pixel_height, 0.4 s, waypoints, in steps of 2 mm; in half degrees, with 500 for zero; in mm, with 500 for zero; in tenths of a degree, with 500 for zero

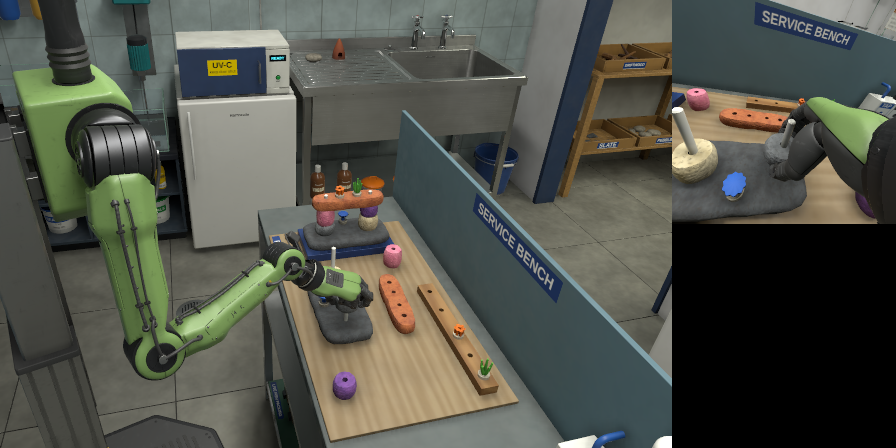R 61 813 949, 17 92 36, 99 -14 -9, 47, tips 15 14 125, 24 76 125, 6 76 125, -10 42 57. Base. Camera 1767, 2 54 84, 100 -4 0

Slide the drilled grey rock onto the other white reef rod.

R346313457500497500485t502531493i498485497m500485495r500500500 B500500500
